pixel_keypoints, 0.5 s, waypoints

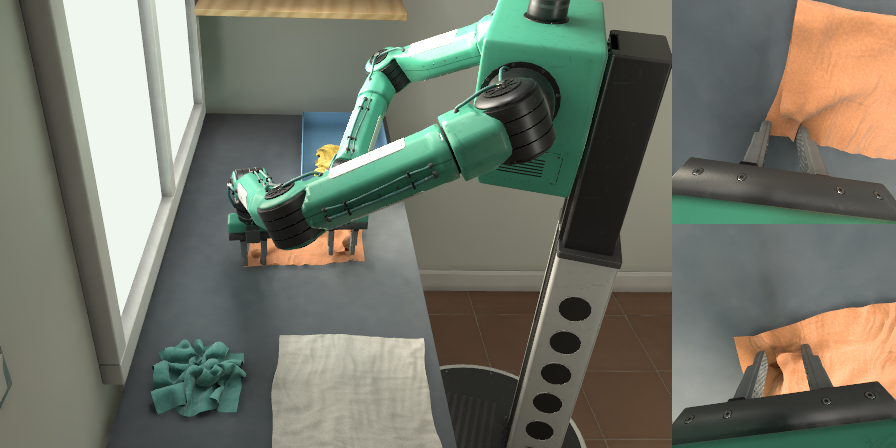R 13 62 1687, -6 83 56, -99 1 -12, 42. L -195 85 1644, -2 84 55, 99 -5 11, 32. Base. Camera 1782, 3 -83 -55

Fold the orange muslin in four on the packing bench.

R507477501518538502490538501 L417489501428551500411553501 B500499500
